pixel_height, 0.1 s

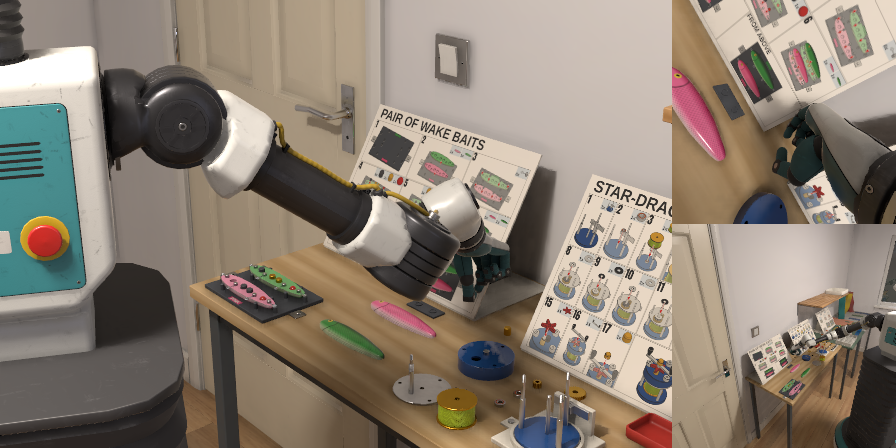R 218 775 1573, 13 99 -6, 43 0 90, 7, tips 18 31 106, 18 63 108, 6 43 74, -10 40 66, -22 39 60. Base. Camera 837, -1 38 93, 100 2 0

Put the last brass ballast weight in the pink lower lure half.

R504310042500493497501t500500500i500500500m500500500r500500500l500500500 B500500500
